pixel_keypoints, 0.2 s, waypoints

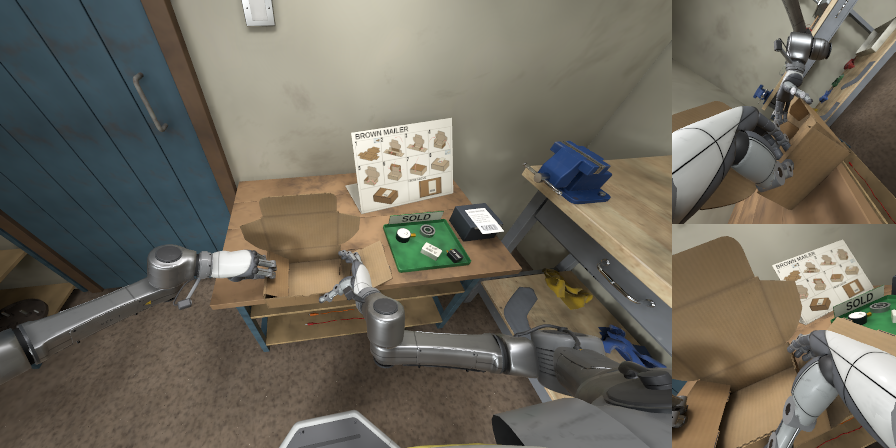R -13 145 709, -74 14 66, 41 -68 61, 104, tips 7 -24 126, 24 125 127, 6 126 127, -11 126 123. L -199 142 700, 38 33 86, -91 31 28, 10, tips 18 -43 130, 25 -70 135, 6 -68 133, -11 -44 66. Base. Head -9 46. Camera 673, 0 -70 -72

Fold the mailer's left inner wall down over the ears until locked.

R529573503486599506502552499t500501500i497496502m500499499r500500500 L404570509428580512433577518t498499501i499504499m500502500r500500499 B500500500
